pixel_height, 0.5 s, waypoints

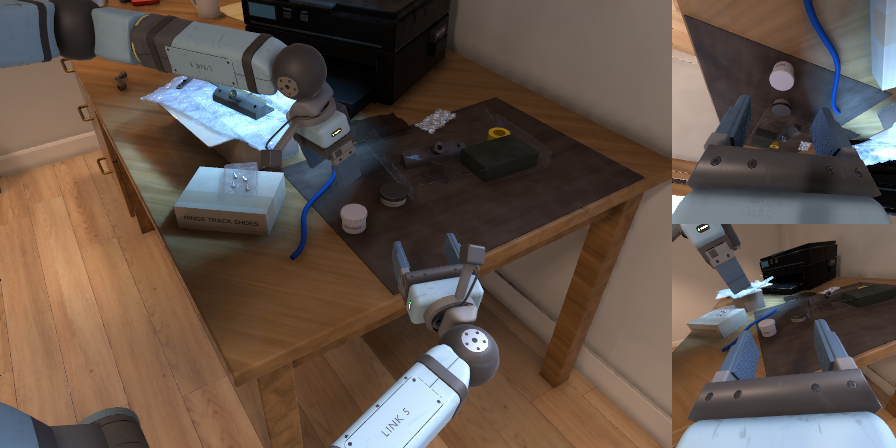R 113 537 590, -20 -14 97, 98 0 20, 69. L -20 484 743, 23 97 9, -60 7 79, 75. Camera 627, -2 63 77, 100 3 0

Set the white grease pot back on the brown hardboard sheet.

R423251090 L328159156502500495500
